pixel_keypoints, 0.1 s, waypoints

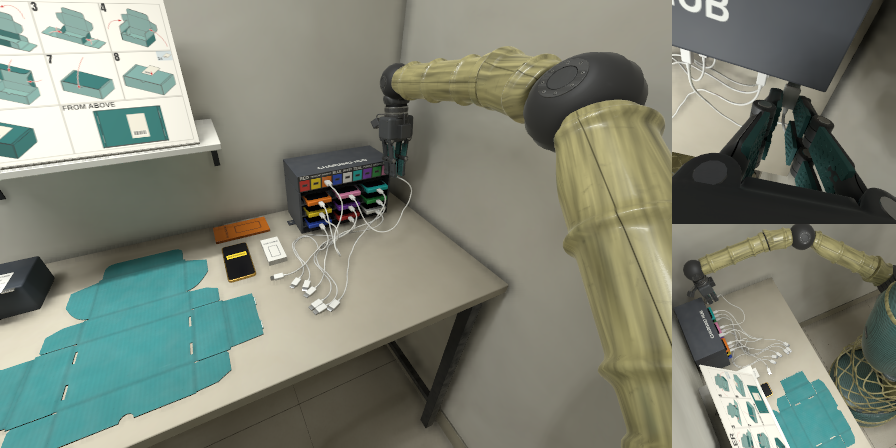R 171 -161 869, 6 90 44, 91 -23 34, 15. Base. Camera 532, 0 -83 -56

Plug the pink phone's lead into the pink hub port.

R556351508552414511558413505 B500500500
